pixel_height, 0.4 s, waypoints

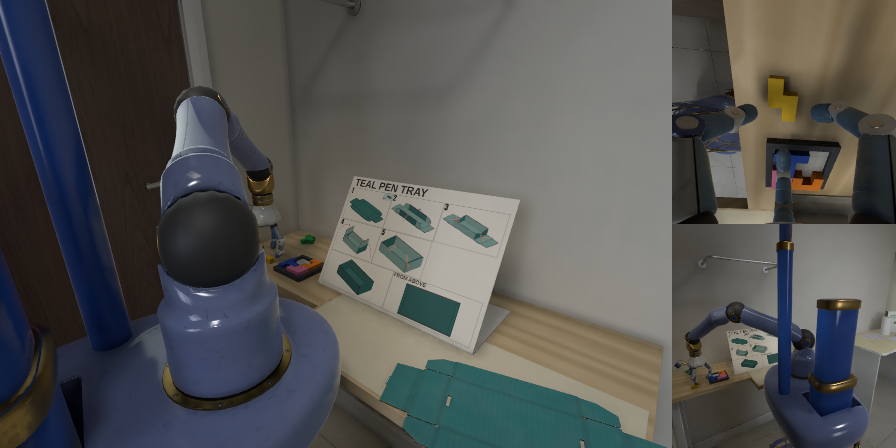R -216 399 954, 1 100 0, 93 -1 36, 63, tips 0 -39 142, 34 20 141, -35 19 141. Base. Camera 439, -1 32 95, 100 3 0

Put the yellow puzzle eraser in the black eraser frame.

R266252033501498501499t500500500i500500500m500500500
